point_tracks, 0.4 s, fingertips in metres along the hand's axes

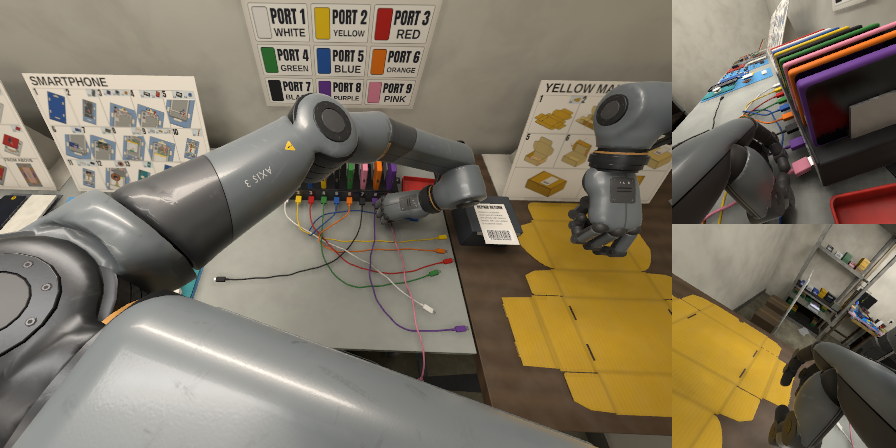R 465 24 474, 9 53 84, -11 85 -52, 13, tips 17 26 108, 26 67 109, 6 44 75, -13 40 67. L 145 -33 694, -6 26 96, 100 -6 8, 0, tips 17 -37 108, 24 -51 110, 6 -44 75, -13 -41 67. Base. Head 18 58. Camera 579, 0 -54 -84
0: (639.2, 196.4, 0.373)
1: (576.6, 228.3, 0.483)
2: (583.6, 243.4, 0.466)
3 thumb: (0.017, 0.026, 0.108)
4 index: (0.026, 0.067, 0.109)
5 middle: (0.006, 0.044, 0.075)
6 ring: (-0.013, 0.040, 0.067)
10: (400.8, 195.6, 0.579)
11: (390.8, 211.0, 0.695)
12: (383.8, 211.4, 0.694)
13 thumb: (0.017, -0.037, 0.108)
14 index: (0.024, -0.051, 0.110)
15 middle: (0.006, -0.044, 0.075)
16 ring: (-0.013, -0.041, 0.067)
base: (0.000, 0.000, 0.000)
head: (0.318, 1.005)

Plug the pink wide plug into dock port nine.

0: (639.0, 196.3, 0.373)
1: (576.6, 228.3, 0.483)
2: (583.6, 243.4, 0.466)
3 thumb: (0.017, 0.026, 0.107)
10: (400.5, 192.6, 0.583)
11: (390.7, 208.4, 0.700)
12: (383.6, 208.9, 0.698)
13 thumb: (0.018, -0.045, 0.104)
14 index: (0.023, -0.043, 0.104)
15 middle: (0.006, -0.044, 0.072)
16 ring: (-0.013, -0.041, 0.064)
head: (0.319, 1.005)
